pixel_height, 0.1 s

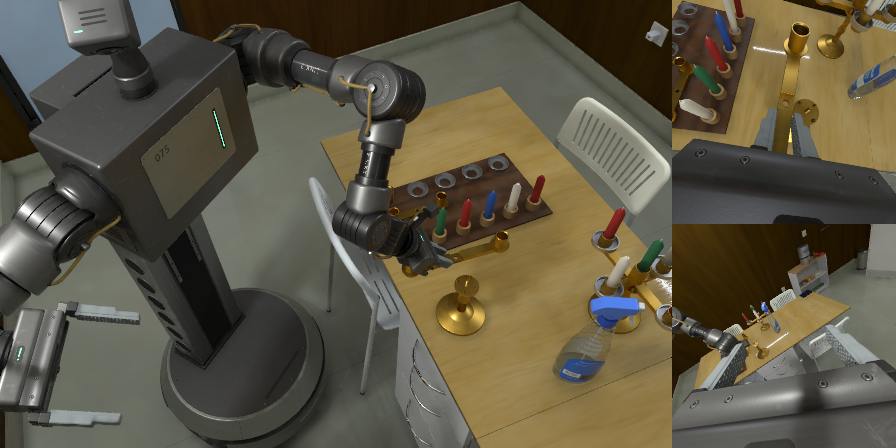R -297 616 282, 95 30 3, -2 16 -99, 110. L 172 1002 691, 65 73 20, 29 -1 -96, 22. Camera 1195, -5 78 62, 100 6 0

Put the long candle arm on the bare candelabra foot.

R119365579 L439262189501500498478
